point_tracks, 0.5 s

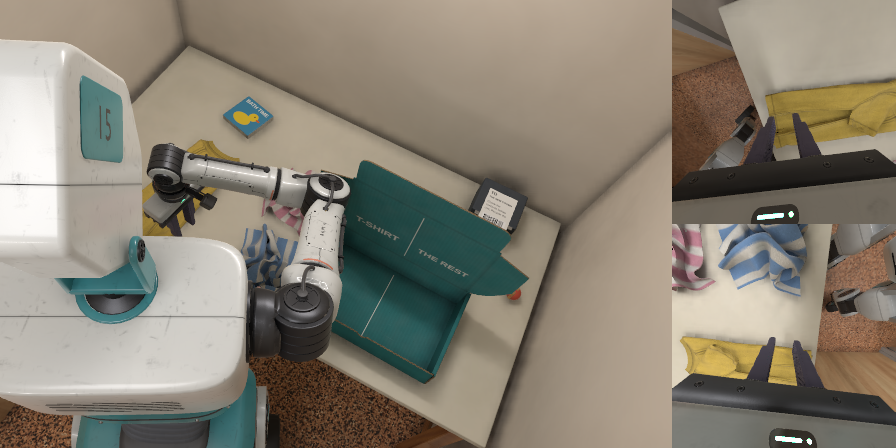R -347 4 1192, -14 44 89, -57 70 -44, 32. L -492 -45 1208, -7 50 86, 56 -70 44, 32. Base. Camera 1179, 11 -47 -88
0: (175.3, 199.5, 1.085)
1: (190.0, 216.9, 1.203)
2: (174.0, 233.0, 1.180)
10: (104.6, 173.2, 1.104)
11: (129.3, 195.8, 1.220)
12: (112.4, 211.3, 1.196)
base: (0.000, 0.000, 0.000)

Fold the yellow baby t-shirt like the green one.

0: (144.8, 212.5, 1.113)
1: (161.0, 227.6, 1.232)
2: (144.9, 243.7, 1.208)
10: (100.2, 183.2, 1.140)
11: (125.3, 204.5, 1.255)
12: (108.7, 219.7, 1.232)
